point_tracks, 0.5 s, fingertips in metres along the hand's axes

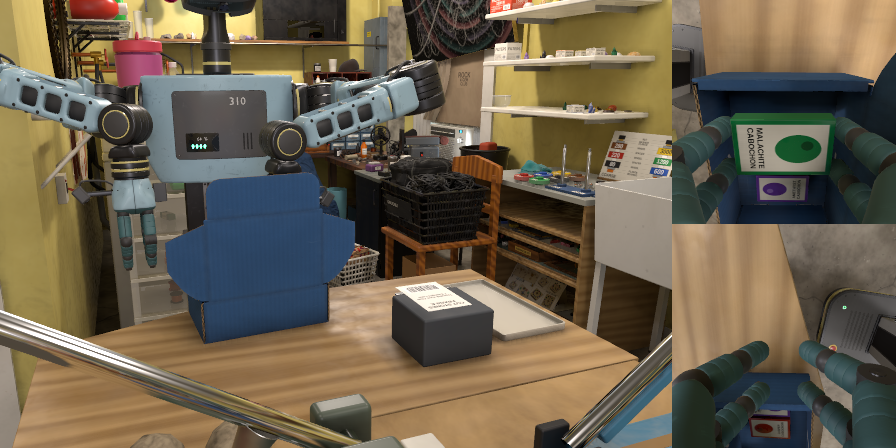R -330 56 965, 4 98 17, -37 -14 92, 21, tips 19 -19 131, 19 19 131, -19 19 132, -19 -19 131. L -86 72 1030, 2 97 24, 40 22 -89, 70, tips 19 42 131, 19 -44 131, -19 -44 131, -19 43 131. Base. Camera 1290, -1 -97 -24
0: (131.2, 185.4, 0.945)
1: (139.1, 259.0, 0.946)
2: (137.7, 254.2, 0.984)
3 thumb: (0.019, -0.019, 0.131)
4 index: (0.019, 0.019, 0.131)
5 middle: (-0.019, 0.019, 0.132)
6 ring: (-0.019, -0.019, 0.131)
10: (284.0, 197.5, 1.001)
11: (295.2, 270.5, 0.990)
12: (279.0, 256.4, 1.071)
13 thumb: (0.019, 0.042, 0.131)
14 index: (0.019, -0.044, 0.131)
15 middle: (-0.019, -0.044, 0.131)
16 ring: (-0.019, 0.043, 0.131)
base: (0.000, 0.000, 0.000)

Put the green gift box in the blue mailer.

0: (131.6, 185.1, 0.946)
1: (139.5, 258.7, 0.947)
2: (138.0, 254.0, 0.985)
4 index: (0.019, 0.018, 0.131)
5 middle: (-0.019, 0.019, 0.131)
6 ring: (-0.019, -0.018, 0.131)
10: (280.3, 199.7, 1.000)
11: (289.5, 271.6, 0.995)
12: (276.3, 259.7, 1.062)
13 thumb: (0.019, 0.036, 0.131)
14 index: (0.019, -0.034, 0.131)
15 middle: (-0.019, -0.033, 0.131)
16 ring: (-0.019, 0.034, 0.131)
